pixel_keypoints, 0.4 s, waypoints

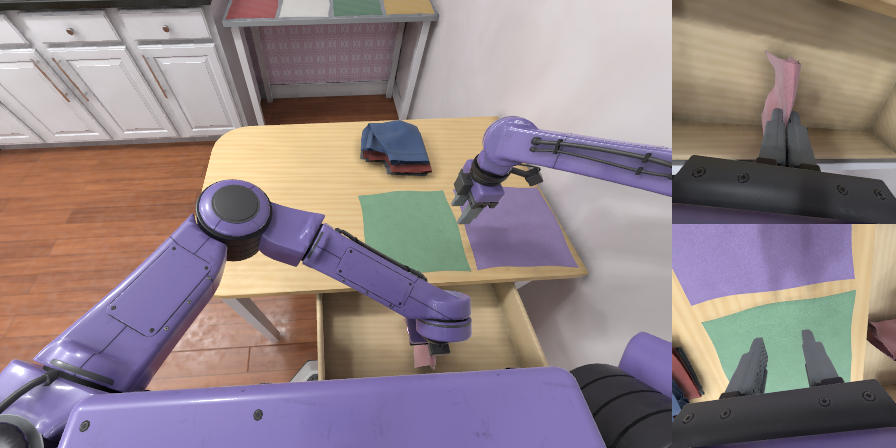R 298 -32 653, 0 54 84, 4 84 -54, 41. L 200 243 597, 18 51 84, 98 -14 -12, 6. Base. Head -3 58. Camera 1432, 0 -53 -85

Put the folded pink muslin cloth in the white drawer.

R647427500 L537662591551675570543676572
